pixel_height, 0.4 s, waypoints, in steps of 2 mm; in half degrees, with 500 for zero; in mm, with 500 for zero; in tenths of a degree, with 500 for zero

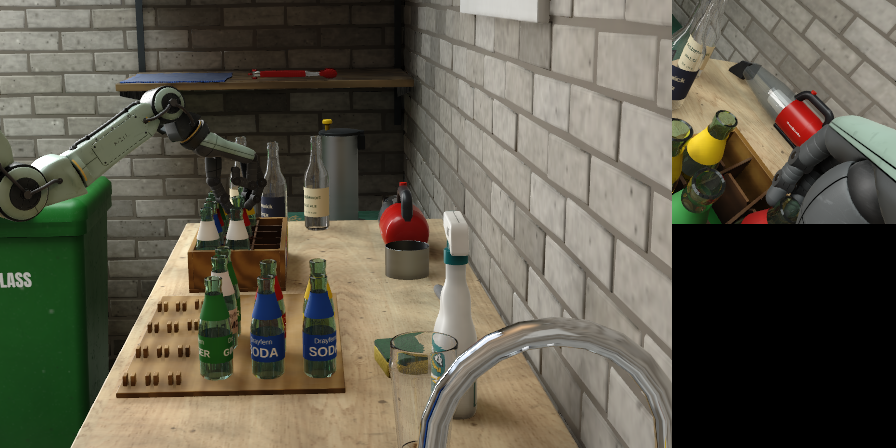R -206 419 2106, 13 99 6, 89 -14 43, 19, tips 19 35 149, 31 72 150, 7 73 150, -14 52 68. Base. Camera 1466, 0 22 98, 100 1 0

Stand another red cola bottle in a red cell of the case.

R237195530500500500507t500496500i500507500m500506500r500500501 B500500500
